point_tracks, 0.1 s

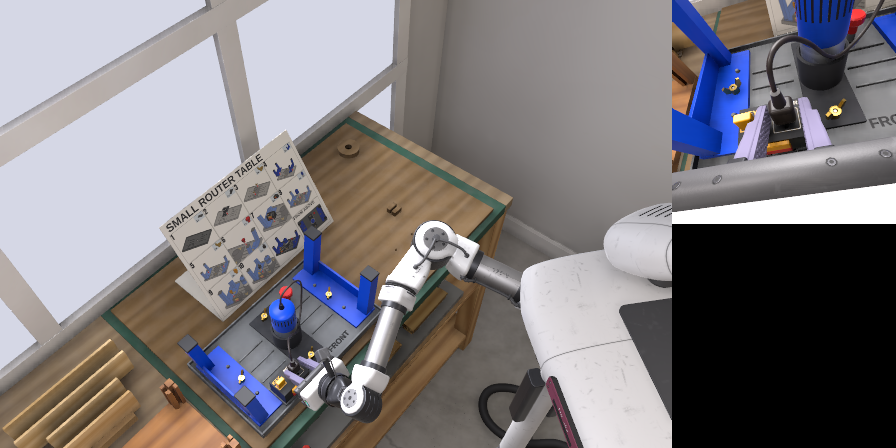R -89 325 1412, -62 -13 77, 67 -60 44, 33. Base. Camera 1392, -4 -62 -78
0: (328.3, 385.1, 1.320)
1: (287.3, 375.9, 1.401)
2: (303.6, 359.4, 1.424)
base: (0.000, 0.000, 0.000)

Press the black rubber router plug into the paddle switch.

0: (335.7, 389.1, 1.298)
1: (293.8, 379.5, 1.380)
2: (310.2, 362.7, 1.403)
